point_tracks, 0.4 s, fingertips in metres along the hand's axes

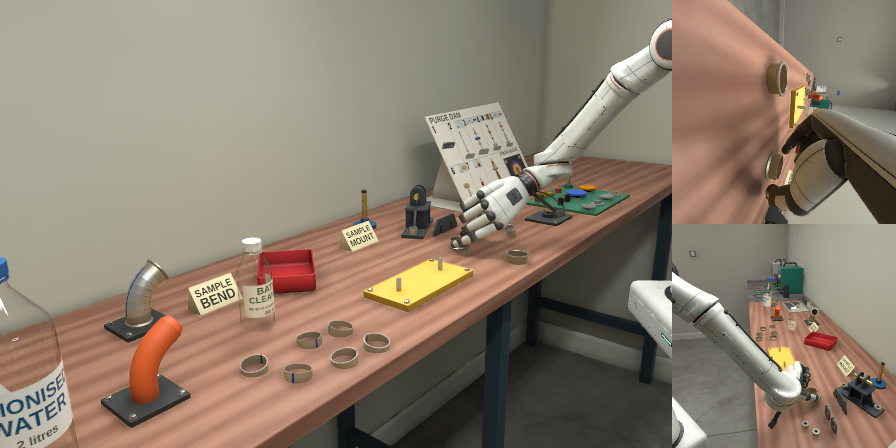R 323 34 1550, -70 50 51, -43 28 -86, 40, tips 21 24 176, 22 108 178, 9 62 105, -14 57 94, -30 55 85. Base. Camera 525, -4 -96 -29
0: (501.0, 212.5, 1.489)
1: (464.4, 232.9, 1.576)
2: (458.5, 239.9, 1.525)
3 thumb: (0.021, 0.024, 0.176)
4 index: (0.022, 0.108, 0.178)
5 middle: (0.009, 0.062, 0.105)
6 ring: (-0.014, 0.057, 0.094)
7 little: (-0.030, 0.055, 0.085)
base: (0.000, 0.000, 0.000)

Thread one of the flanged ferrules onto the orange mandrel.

0: (499.9, 216.6, 1.493)
1: (463.4, 236.8, 1.580)
2: (457.6, 243.8, 1.529)
3 thumb: (0.021, 0.025, 0.177)
